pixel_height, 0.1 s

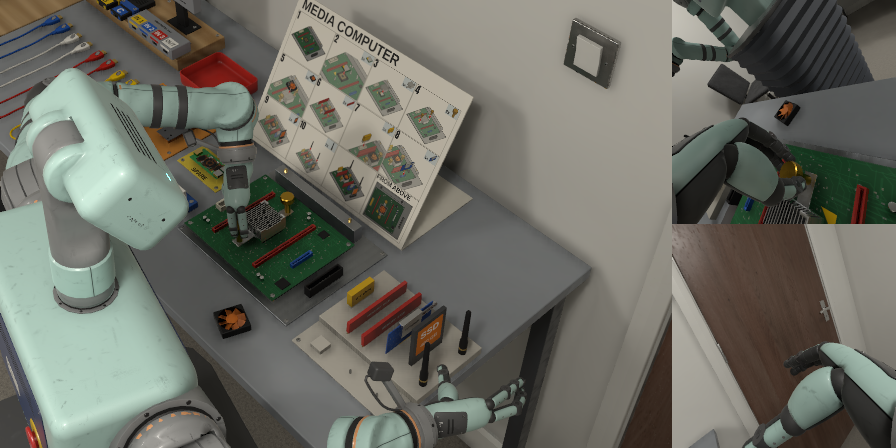R 193 1049 741, 34 35 87, 94 -11 -33, 81, tips 13 -10 103, 18 89 104, 3 90 105. L -157 1241 1192, 1 100 -1, -16 1 99, 16, tips 14 -25 104, 18 -53 105, 3 -54 105. Base. Camera 1306, 1 72 69, 100 -1 0

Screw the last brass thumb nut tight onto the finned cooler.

R480378257500500500500 L237225065501529501486t499497499i500501500m500500500 B500500500
